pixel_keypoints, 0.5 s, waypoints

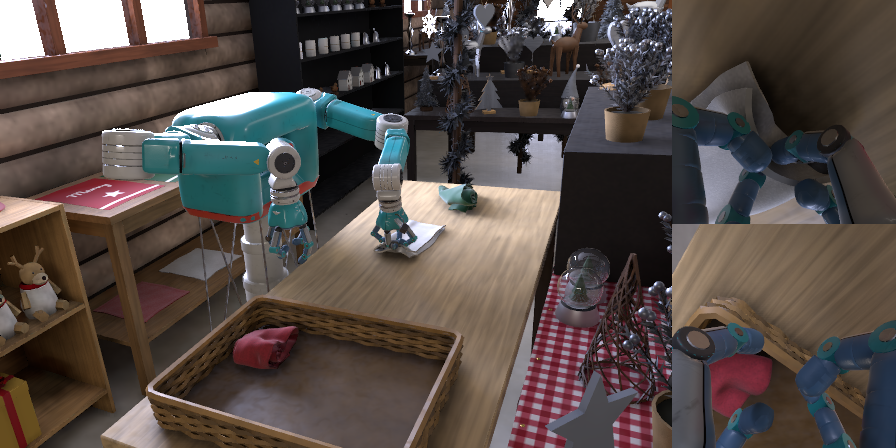R -94 69 1199, 7 93 36, 87 12 -48, 37, tips 0 -27 120, 19 0 91, 0 23 124, -19 0 91. L 161 66 1528, 14 87 48, -47 48 -74, 1, tips 0 -3 112, 19 0 91, 0 -17 123, -19 0 91. Base. Camera 1445, -7 -93 -36

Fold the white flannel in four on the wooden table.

R449468500t500500500i500500500m500500500r500500500 L553478498556537500558534496t500497497i500500500m500514494r500500500
